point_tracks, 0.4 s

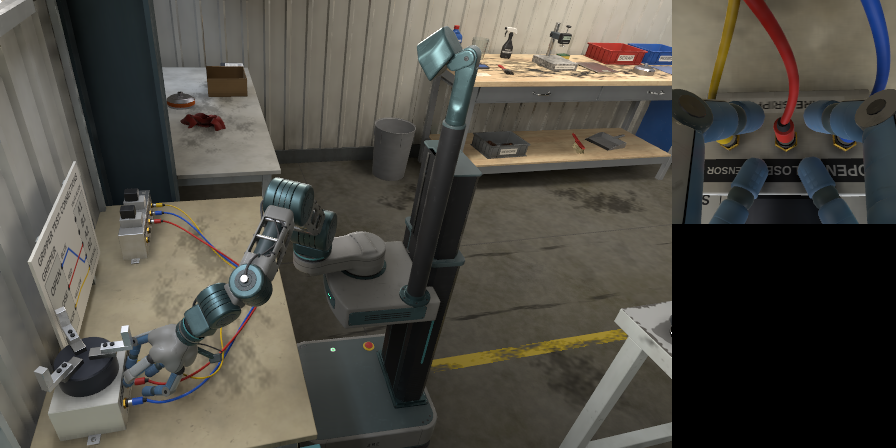R -423 329 996, -72 63 28, -34 3 -94, 43, tips 0 -33 157, 33 0 158, 0 29 156, -32 0 157. Base. Camera 928, 7 -83 -56
0: (174.1, 344.0, 0.963)
1: (149.9, 370.3, 1.026)
2: (128.5, 380.2, 0.967)
3: (0.000, -0.033, 0.157)
4: (0.033, 0.000, 0.158)
5: (0.000, 0.029, 0.156)
6: (-0.032, 0.000, 0.157)
base: (0.000, 0.000, 0.000)

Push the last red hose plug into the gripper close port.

0: (177.2, 338.2, 0.956)
1: (154.4, 364.2, 1.025)
2: (128.8, 375.6, 0.954)
3: (0.000, -0.033, 0.158)
5: (0.000, 0.042, 0.160)
6: (-0.036, 0.000, 0.159)
